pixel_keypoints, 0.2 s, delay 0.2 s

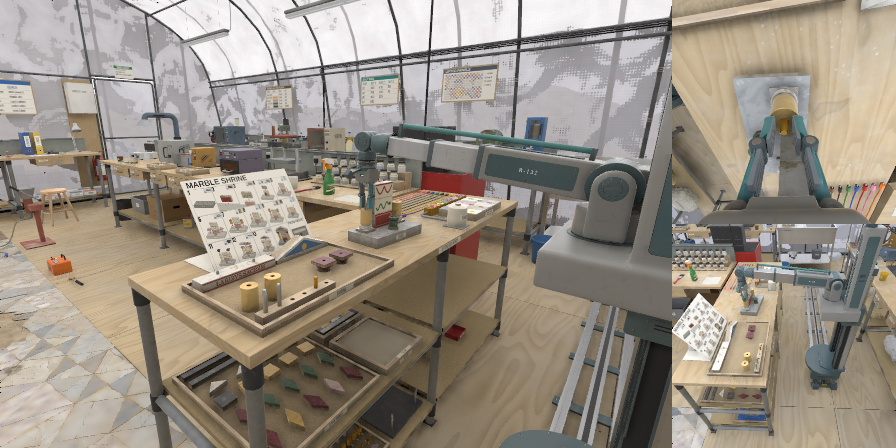R 112 -74 1340, 1 96 27, -70 -19 69, 22. Base. Camera 1294, 0 -96 -27

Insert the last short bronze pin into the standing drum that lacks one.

R530404484533454484524452484 B500500500
